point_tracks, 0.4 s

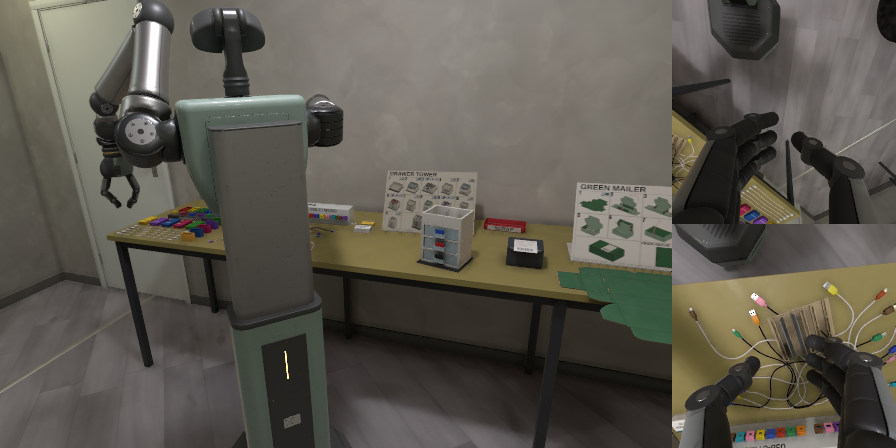R -275 -53 1755, 1 94 34, -92 -12 37, 52, tips 0 -37 145, 23 33 147, 0 33 147, -23 33 146. L -676 -70 1299, 3 95 32, -91 16 -38, 15, tips 0 17 144, 23 -15 146, 0 -16 146, -23 -15 146. Base. Camera 659, -4 -95 -32
0: (269.4, 183.6, 1.715)
1: (278.5, 211.7, 1.742)
2: (264.0, 209.8, 1.768)
3: (0.000, -0.037, 0.145)
4: (0.023, 0.033, 0.147)
5: (0.000, 0.033, 0.147)
6: (-0.023, 0.033, 0.146)
10: (115.1, 163.7, 1.260)
11: (116.8, 201.9, 1.292)
12: (129.0, 200.3, 1.305)
13: (0.000, 0.017, 0.144)
14: (0.023, -0.015, 0.146)
15: (0.000, -0.016, 0.146)
16: (-0.023, -0.015, 0.146)
base: (0.000, 0.000, 0.000)

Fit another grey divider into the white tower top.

0: (272.7, 200.2, 1.756)
1: (276.8, 226.8, 1.793)
2: (268.8, 225.9, 1.798)
3: (0.000, -0.018, 0.145)
4: (0.023, 0.014, 0.147)
5: (0.000, 0.014, 0.147)
6: (-0.023, 0.014, 0.147)
10: (114.9, 163.8, 1.260)
11: (116.5, 202.0, 1.292)
12: (129.0, 200.4, 1.305)
13: (0.000, 0.018, 0.144)
16: (-0.023, -0.016, 0.146)
